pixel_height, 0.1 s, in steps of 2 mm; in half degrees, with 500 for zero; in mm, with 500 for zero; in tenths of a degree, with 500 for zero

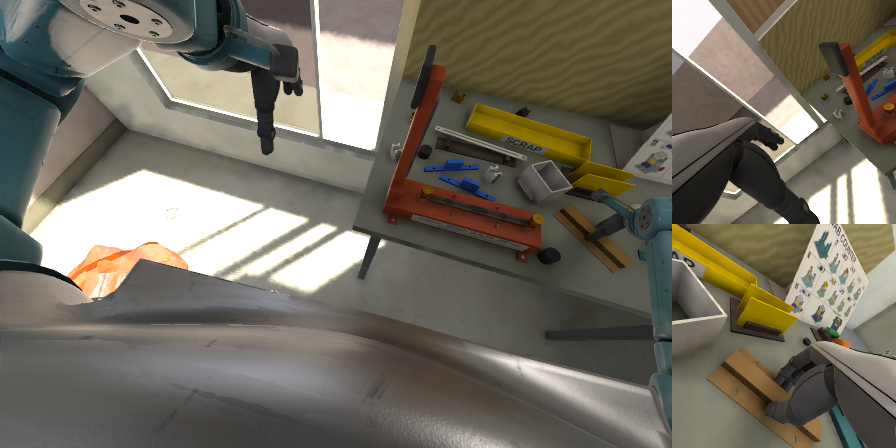R 615 543 236, 0 100 0, 89 0 45, 22, tips 14 27 125, 24 63 125, 7 64 126. L -77 253 293, 0 100 0, -24 0 -97, 96, tips 15 12 123, 21 -106 124, 4 -106 125. Base. Camera 1360, 0 90 43, 100 0 0

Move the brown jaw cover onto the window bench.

R596233408500500500505t500497500i500503500m500502500 L281113553
